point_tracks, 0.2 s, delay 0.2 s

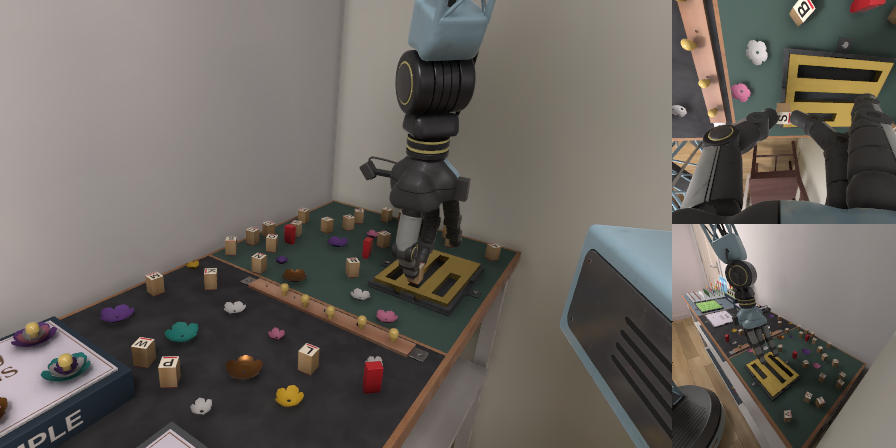R 131 57 712, 1 88 47, 53 -40 75, 14, tips 0 -20 175, 30 101 174, 0 17 178, -30 101 174. Base. Camera 394, 6 -93 -37
0: (422.5, 190.1, 0.656)
1: (411.8, 263.4, 0.700)
2: (420.1, 253.7, 0.725)
3: (0.000, -0.020, 0.175)
4: (0.030, 0.101, 0.174)
5: (0.000, 0.017, 0.178)
6: (-0.030, 0.101, 0.174)
base: (0.000, 0.000, 0.000)

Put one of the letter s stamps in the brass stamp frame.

0: (403.7, 179.9, 0.686)
1: (401.1, 249.3, 0.734)
2: (412.0, 246.5, 0.739)
3: (0.000, -0.004, 0.169)
4: (0.030, 0.107, 0.170)
5: (0.000, -0.006, 0.168)
6: (-0.030, 0.107, 0.170)
base: (0.000, 0.000, -0.001)
